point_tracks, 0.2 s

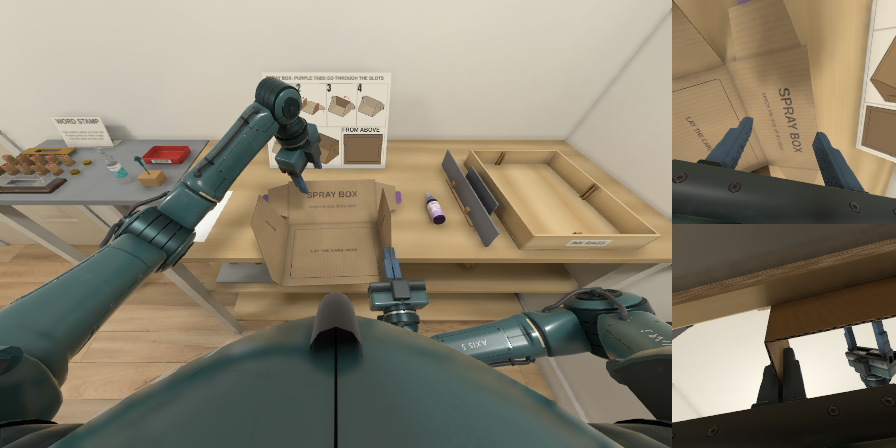R 122 68 518, -4 -83 55, -100 3 -2, 1. L -65 -121 572, 16 43 89, 40 -85 34, 70. Base. Head 0 49. Camera 1267, 0 -66 -75
0: (397.9, 306.9, 0.451)
1: (392.5, 252.5, 0.518)
2: (383.2, 252.8, 0.517)
10: (294.4, 139.4, 0.466)
11: (317.1, 162.0, 0.588)
12: (301.6, 189.5, 0.557)
base: (0.000, 0.000, 0.000)
head: (0.000, 0.849)

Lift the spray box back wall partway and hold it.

0: (398.1, 307.0, 0.451)
1: (392.2, 252.7, 0.518)
2: (383.6, 253.1, 0.518)
10: (296.6, 137.9, 0.496)
11: (317.6, 161.7, 0.617)
12: (310.1, 188.0, 0.576)
head: (0.000, 0.846)
